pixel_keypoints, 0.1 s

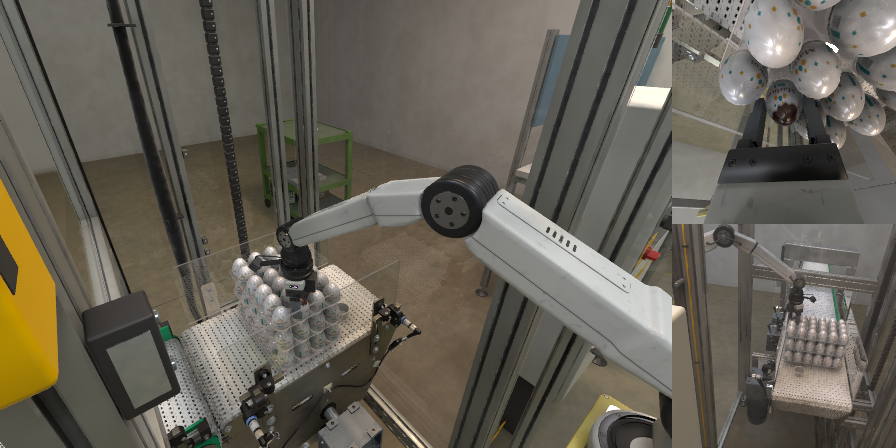R -83 184 753, -1 87 49, 13 -48 87, 41. Camera 703, 0 -88 -48

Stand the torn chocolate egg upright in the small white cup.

R460555500460633504466608496
